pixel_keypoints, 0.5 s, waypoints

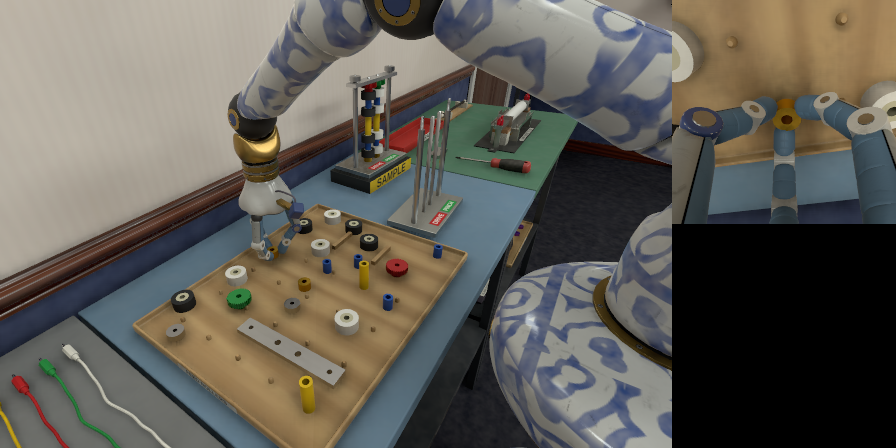R -118 45 719, 4 85 52, -97 15 -17, 17, tips 0 -15 146, 15 9 146, -14 8 146. Base. Camera 1220, -4 -85 -52

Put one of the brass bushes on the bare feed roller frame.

R455371463466464466455467468t500507497i491494496m508496496 B500500500
